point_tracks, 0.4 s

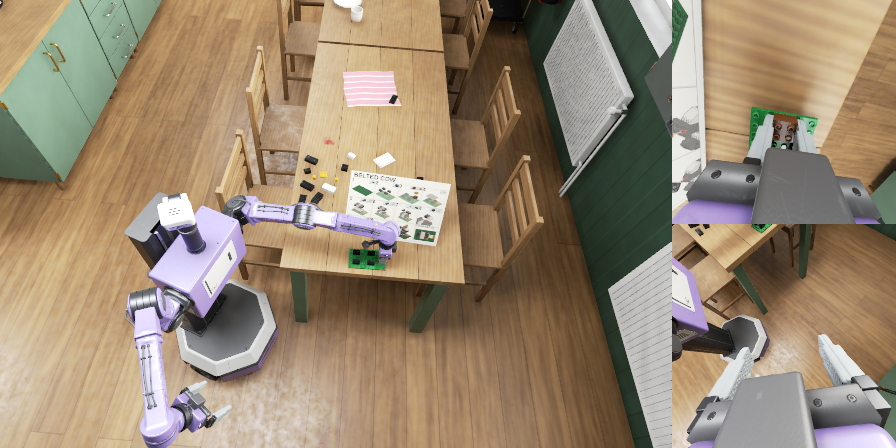R -355 506 1265, 38 1 92, 77 55 -32, 94. L 202 148 1893, -4 55 84, -5 83 -55, 30. Base. Camera 2431, 4 -55 -84
0: (183.5, 413.5, 1.154)
1: (199.4, 384.1, 1.283)
2: (226.0, 410.9, 1.246)
10: (385.1, 242.9, 1.793)
11: (381.4, 262.1, 1.879)
12: (381.4, 252.0, 1.907)
base: (0.000, 0.000, 0.000)

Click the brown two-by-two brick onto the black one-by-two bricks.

0: (183.9, 413.5, 1.153)
1: (199.8, 384.1, 1.283)
2: (226.4, 410.9, 1.246)
10: (385.1, 243.0, 1.793)
11: (381.5, 263.7, 1.875)
12: (381.4, 250.5, 1.911)
